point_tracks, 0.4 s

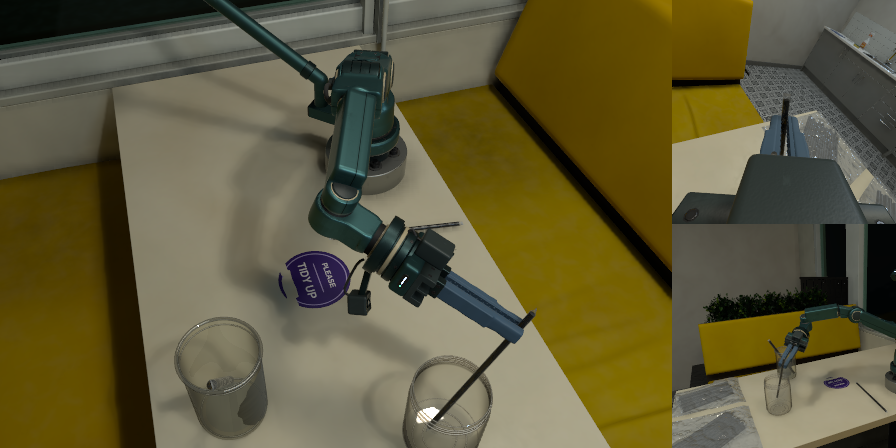R 191 112 687, 84 54 -6, -33 42 -85, 6. Camera 789, 0 -68 -74
0: (416.7, 265.8, 0.694)
1: (510.8, 319.2, 0.698)
2: (508.6, 332.7, 0.676)

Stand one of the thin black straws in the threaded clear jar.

0: (402.6, 286.8, 0.712)
1: (498.6, 327.2, 0.728)
2: (491.5, 360.0, 0.678)
